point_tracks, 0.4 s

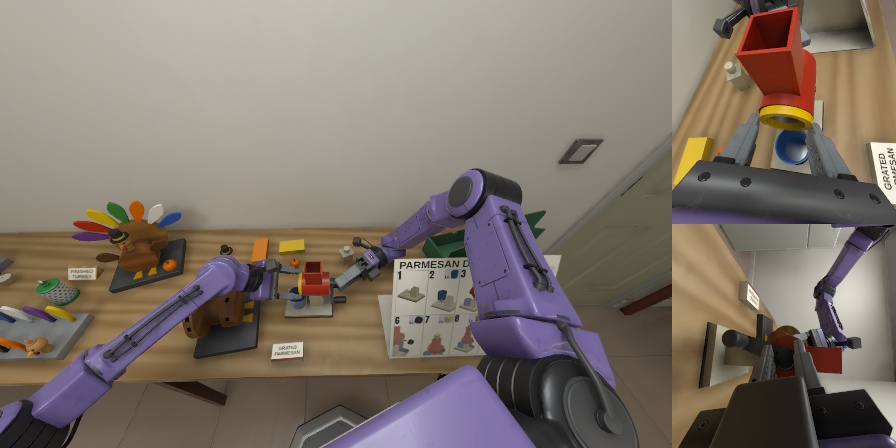R 13 171 641, -81 49 -32, 0 -55 -84, 26. L -114 172 641, 70 28 66, 2 91 -41, 59. Base. Camera 1547, 0 -71 -71
0: (371.2, 260.0, 0.680)
1: (339.3, 285.4, 0.661)
2: (339.6, 280.2, 0.622)
10: (256.1, 278.2, 0.562)
11: (294.5, 297.4, 0.625)
12: (295.8, 269.3, 0.657)
base: (0.000, 0.000, 0.000)

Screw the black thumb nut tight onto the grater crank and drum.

0: (370.5, 263.6, 0.694)
1: (339.4, 285.1, 0.647)
2: (339.5, 281.0, 0.634)
10: (256.1, 294.7, 0.556)
11: (296.2, 294.6, 0.644)
12: (295.6, 270.9, 0.640)
